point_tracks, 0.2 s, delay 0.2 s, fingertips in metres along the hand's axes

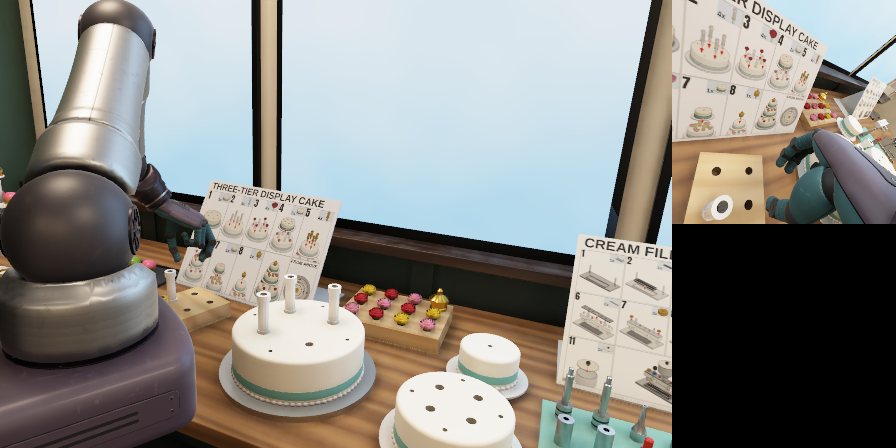R -323 69 1089, -4 96 27, 96 -5 29, 36, tips 15 21 125, 24 72 126, 7 72 126, -10 40 66, -21 39 60. Base. Camera 1343, 4 -96 -28
0: (186.4, 201.5, 1.056)
1: (175.6, 255.1, 1.081)
2: (202.0, 253.4, 1.097)
3 thumb: (0.015, 0.021, 0.125)
4 index: (0.024, 0.072, 0.126)
5 middle: (0.007, 0.072, 0.126)
6 ring: (-0.010, 0.040, 0.066)
7 little: (-0.021, 0.039, 0.060)
base: (0.000, 0.000, 0.000)

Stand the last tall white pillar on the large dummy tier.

0: (165.3, 209.1, 1.089)
1: (155.3, 260.9, 1.114)
2: (181.1, 259.2, 1.130)
5 middle: (0.007, 0.072, 0.125)
